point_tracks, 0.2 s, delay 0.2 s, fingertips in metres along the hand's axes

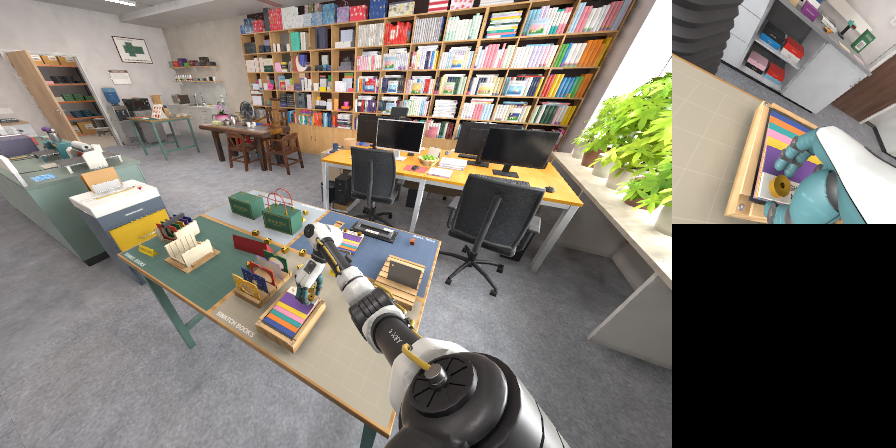R -84 251 782, 0 84 54, -70 39 -60, 34, tips 15 22 125, 23 71 125, 7 71 126, -10 40 66, -22 39 60. Base. Head -46 32. Camera 712, 0 -84 -54
0: (308.6, 270.3, 0.716)
1: (316.7, 290.9, 0.798)
2: (304.8, 300.0, 0.765)
3 thumb: (0.015, 0.022, 0.125)
4 index: (0.023, 0.071, 0.125)
5 middle: (0.007, 0.071, 0.126)
6 ring: (-0.010, 0.040, 0.066)
7 little: (-0.022, 0.039, 0.060)
base: (0.000, 0.000, 0.000)
head: (-0.799, 0.564)

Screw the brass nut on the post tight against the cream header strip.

0: (308.3, 270.5, 0.716)
1: (315.0, 292.2, 0.794)
2: (306.2, 299.0, 0.770)
3 thumb: (0.015, 0.029, 0.124)
4 index: (0.023, 0.065, 0.125)
5 middle: (0.006, 0.063, 0.125)
6 ring: (-0.010, 0.040, 0.065)
7 little: (-0.021, 0.039, 0.060)
head: (-0.796, 0.564)
